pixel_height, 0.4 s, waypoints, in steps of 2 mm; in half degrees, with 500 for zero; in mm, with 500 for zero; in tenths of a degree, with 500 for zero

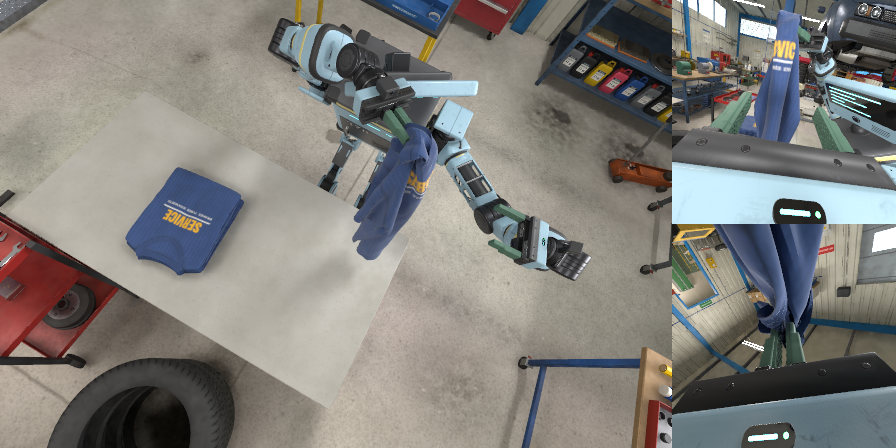R 214 492 394, 42 -9 -90, 90 -4 43, 7. L 480 649 290, -93 -17 32, 33 0 94, 84. Base. Camera 2043, 14 91 38, 99 -15 0

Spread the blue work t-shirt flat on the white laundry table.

R390137770513521504501 L492224693500500500500
